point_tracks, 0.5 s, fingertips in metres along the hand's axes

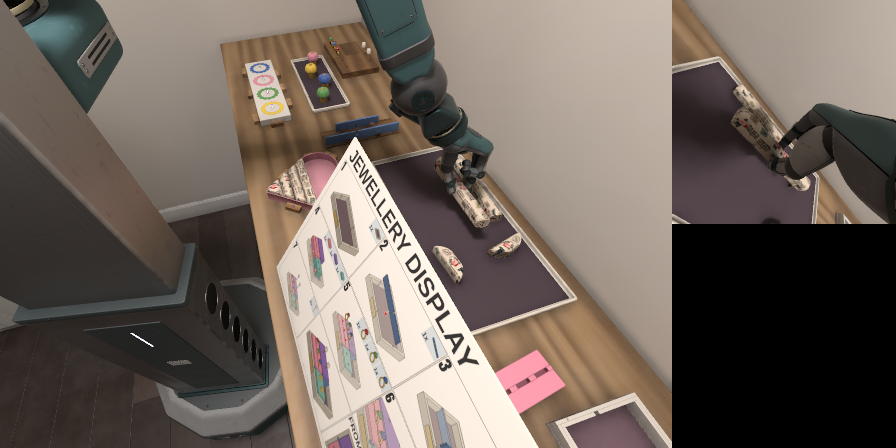R 236 -73 610, 8 75 66, 96 -24 15, 8, tips 15 30 125, 16 62 126, 6 44 65. Base. Camera 1396, -2 -60 -80
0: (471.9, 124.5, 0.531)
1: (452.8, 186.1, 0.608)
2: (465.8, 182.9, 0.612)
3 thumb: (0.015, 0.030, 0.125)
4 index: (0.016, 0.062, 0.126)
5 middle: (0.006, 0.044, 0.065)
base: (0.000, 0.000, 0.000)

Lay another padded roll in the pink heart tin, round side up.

0: (457.5, 105.7, 0.539)
1: (443.0, 168.4, 0.617)
2: (452.1, 165.8, 0.621)
3 thumb: (0.016, 0.042, 0.122)
4 index: (0.017, 0.051, 0.123)
5 middle: (0.006, 0.045, 0.063)
